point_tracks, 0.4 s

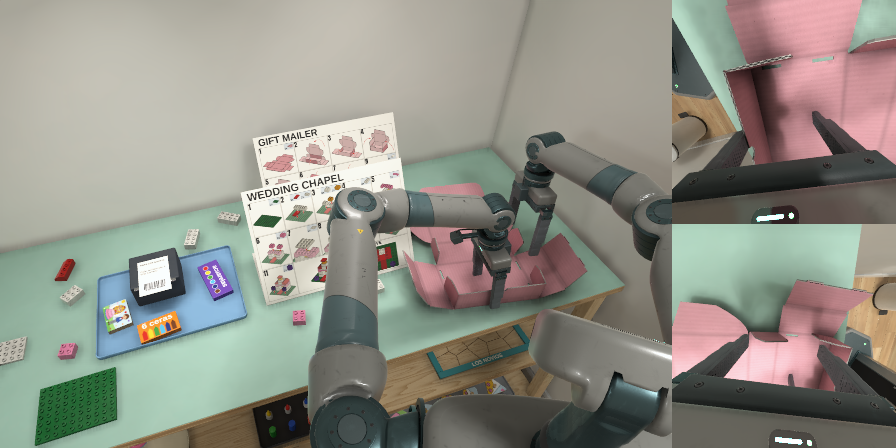R 501 30 1249, 2 81 59, 13 58 -81, 128. L 392 165 1211, 14 74 66, -15 -64 75, 104. Base. Camera 987, -1 -72 -70
0: (531.1, 196.5, 1.179)
1: (509.0, 218.5, 1.308)
2: (533.9, 251.3, 1.190)
10: (488.7, 254.4, 1.131)
11: (475.9, 269.1, 1.257)
12: (494.6, 304.5, 1.165)
base: (0.000, 0.000, 0.000)

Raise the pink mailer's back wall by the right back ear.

0: (533.0, 205.4, 1.173)
1: (511.2, 226.4, 1.303)
2: (536.6, 260.2, 1.184)
10: (486.9, 256.2, 1.141)
11: (474.8, 272.3, 1.265)
12: (493.6, 306.7, 1.169)
base: (0.000, 0.000, 0.001)
